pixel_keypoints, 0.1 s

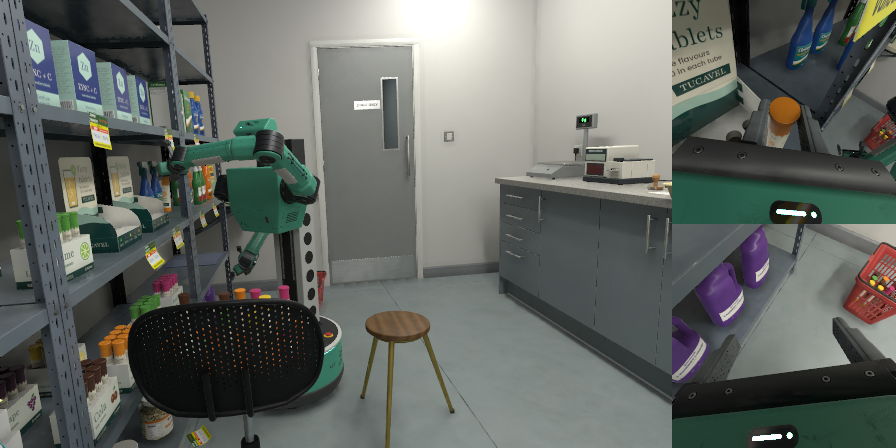R -522 271 2373, -31 45 84, 75 -42 51, 110. L -705 -193 1766, -61 26 75, 74 -15 65, 33. Base. Camera 1170, -5 -98 -17

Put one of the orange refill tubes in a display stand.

R409559500395580500415563500 L329413497325428495315430499 B500500500
